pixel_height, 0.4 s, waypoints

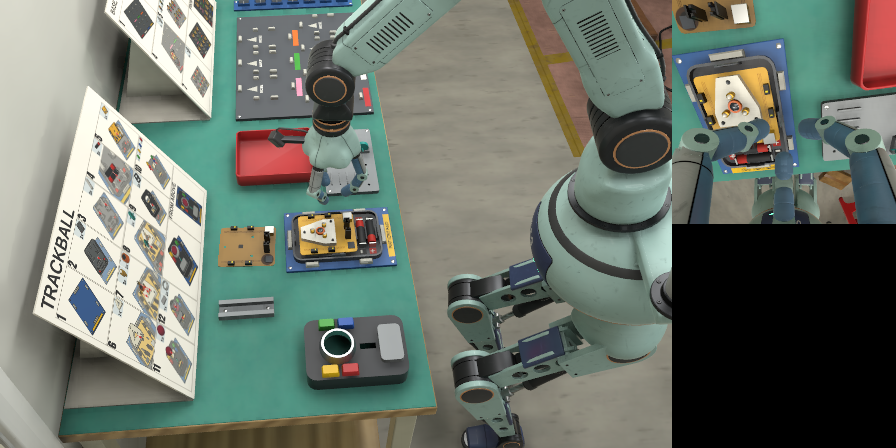R -2 895 808, 0 100 -1, 54 0 84, 31, tips 0 -24 146, 21 12 146, -20 12 146. Base. Camera 972, 0 78 63, 100 -1 0

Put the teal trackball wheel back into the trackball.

R358128075501541500502t500499501i501501501m499501501 B500500500
